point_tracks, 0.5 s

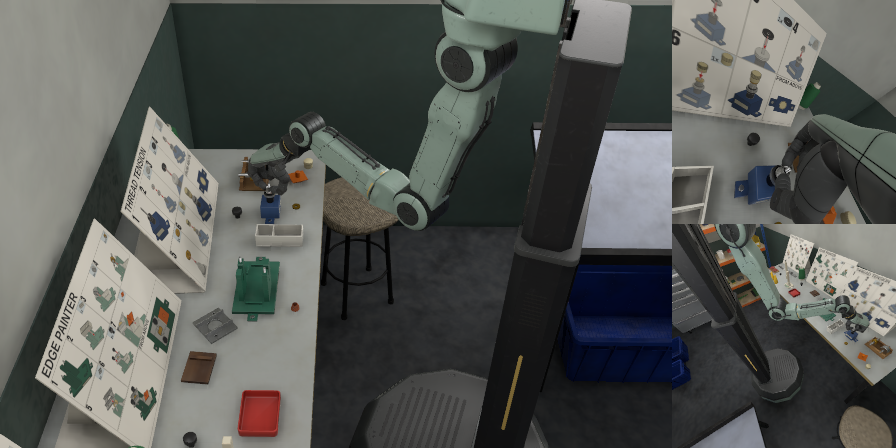R -177 -89 1982, 1 75 66, -81 -38 44, 4, tips 22 38 128, 24 70 131, 8 53 81, -13 50 72. Base. Camera 1313, -1 -75 -66
0: (265.2, 152.4, 1.902)
1: (271.8, 190.9, 1.976)
2: (264.7, 187.7, 1.987)
3: (0.022, 0.038, 0.128)
4: (0.024, 0.070, 0.131)
5: (0.008, 0.053, 0.081)
6: (-0.013, 0.050, 0.072)
base: (0.000, 0.000, 0.000)

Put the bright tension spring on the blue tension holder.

0: (265.2, 152.5, 1.902)
1: (272.1, 191.1, 1.976)
2: (264.3, 187.5, 1.987)
3: (0.022, 0.036, 0.129)
4: (0.024, 0.072, 0.131)
5: (0.008, 0.053, 0.080)
